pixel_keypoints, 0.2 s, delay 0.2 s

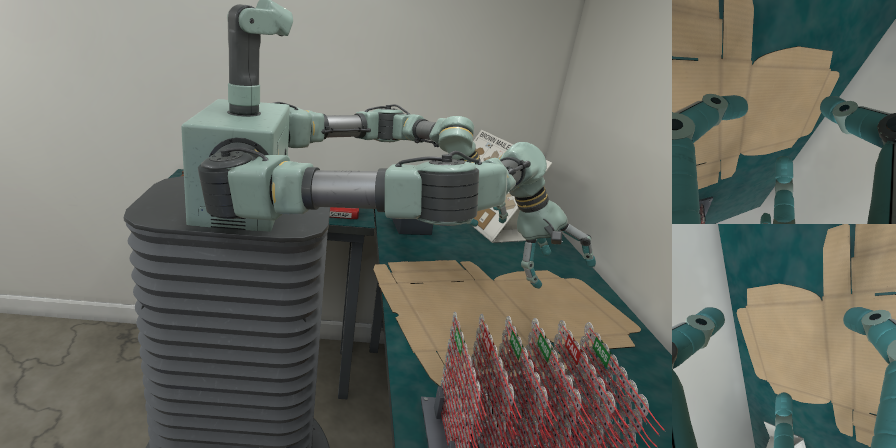R 462 83 1031, 46 82 35, -76 16 64, 110, tips 0 -63 147, 55 31 147, -55 31 147. L 401 -23 1281, 46 82 35, 53 -57 63, 69, tips 0 43 145, 37 -21 146, -37 -21 146. Base. Camera 661, 7 -91 -41

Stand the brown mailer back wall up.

R700488500753552498685562502t500500499i500500500m500500500 L636427500658471502646501498t500500500i500500500m500500500 B527498509
